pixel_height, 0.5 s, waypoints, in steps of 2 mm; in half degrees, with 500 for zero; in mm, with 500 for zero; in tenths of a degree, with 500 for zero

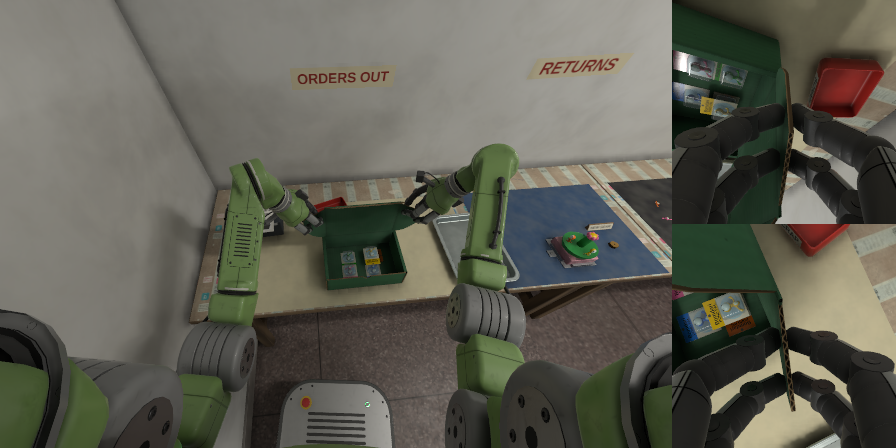R 213 589 467, -44 88 20, 27 -8 96, 0, tips 18 -8 147, 18 7 146, -18 10 147, -18 -5 146. L -66 588 438, 39 88 28, -46 -8 88, 0, tips 18 8 147, 18 -6 146, -18 -9 147, -18 6 146. Base. Camera 1570, 0 81 59, 100 0 0

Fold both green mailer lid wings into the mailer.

R408215490499543504500t500510495i500490495m500482492r500512494 L314223490500457496500t500488494i500510495m500514494r500490495 B500500500
